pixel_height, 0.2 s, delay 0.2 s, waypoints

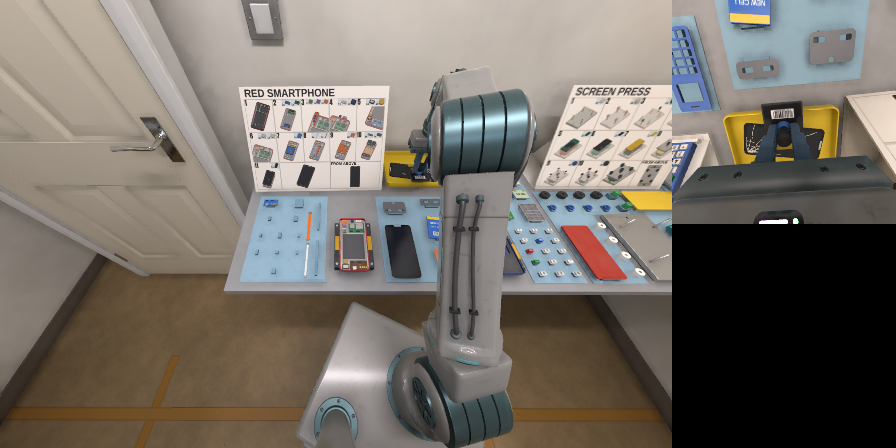R 268 481 555, 0 100 -1, -100 0 0, 19. Base. Head 26 55. Camera 552, 0 82 57, 100 0 0

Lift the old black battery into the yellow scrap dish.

R420160068502500500482 B500500499
